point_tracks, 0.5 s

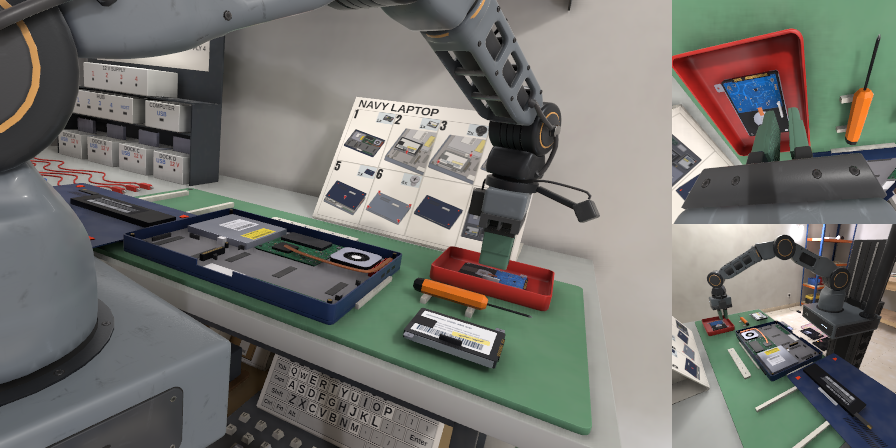R 234 48 660, -11 95 27, -46 20 -87, 14. Base. Camera 257, 12 -96 -27
0: (512.2, 175.2, 0.627)
1: (495.9, 252.5, 0.675)
2: (492.4, 258.6, 0.646)
base: (0.000, 0.000, 0.000)

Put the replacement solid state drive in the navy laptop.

0: (501.7, 173.6, 0.516)
1: (482.8, 266.4, 0.564)
2: (477.9, 274.4, 0.534)
